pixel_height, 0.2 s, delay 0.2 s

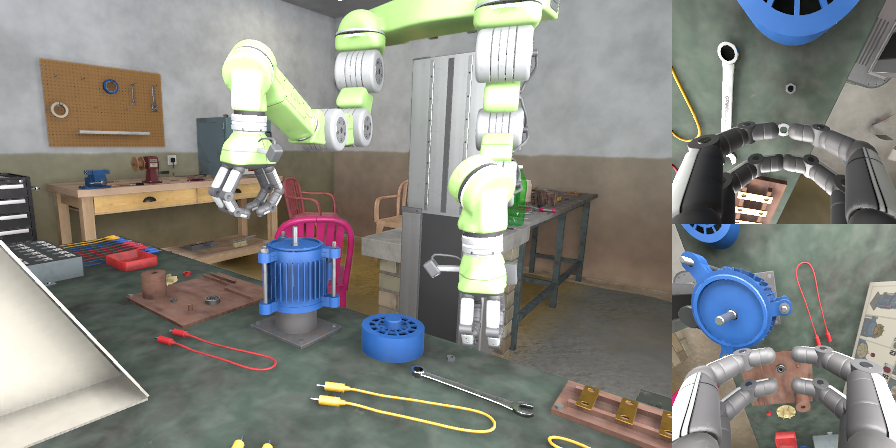R -159 132 776, -6 100 7, -72 0 -70, 15, tips 18 -16 130, 18 15 131, -18 15 131, -18 -15 131. L 239 313 646, 8 100 -3, 43 -1 90, 8, tips 18 11 130, 18 -13 130, -18 -6 129, -18 6 129. Base. Camera 356, 0 18 98, 100 -1 0

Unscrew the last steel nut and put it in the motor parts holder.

R262239186500551500501t500500500i500500500m500500500r500500500 L481366002499501500492t500496498i500506497m500503498r500496498 B500500500
